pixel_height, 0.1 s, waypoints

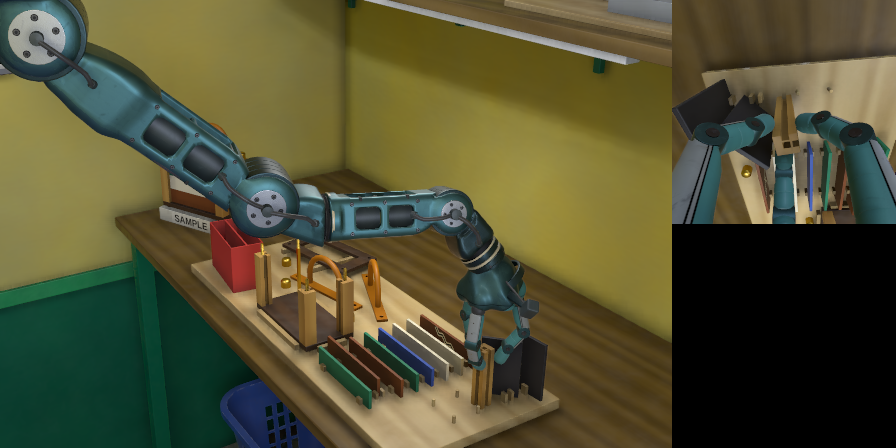R 222 703 1148, 0 100 0, -100 0 7, 25, tips 0 -20 153, 19 11 153, -19 11 152. Base. Camera 813, 0 39 92, 100 1 0

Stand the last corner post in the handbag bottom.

R485353109500500500485t500504498i495497498m504498498
